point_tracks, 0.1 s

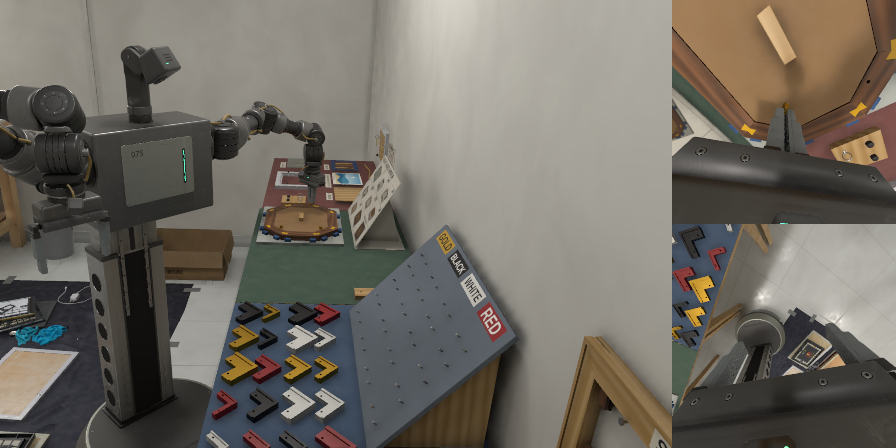R -508 65 1050, -5 93 37, -67 24 -70, 110. L -103 -100 2288, -4 93 37, -74 -28 62, 3. Base. Camera 1643, 5 -93 -37
0: (65.9, 198.2, 1.006)
1: (106.5, 247.2, 1.096)
2: (39.1, 266.5, 1.004)
10: (311.5, 172.1, 2.244)
11: (308.8, 198.7, 2.295)
12: (312.6, 200.0, 2.281)
base: (0.000, 0.000, 0.000)

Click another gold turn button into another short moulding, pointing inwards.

0: (66.0, 198.2, 1.006)
1: (106.7, 247.2, 1.096)
2: (39.3, 266.6, 1.004)
10: (312.2, 171.9, 2.245)
11: (309.7, 198.5, 2.296)
12: (313.1, 199.7, 2.284)
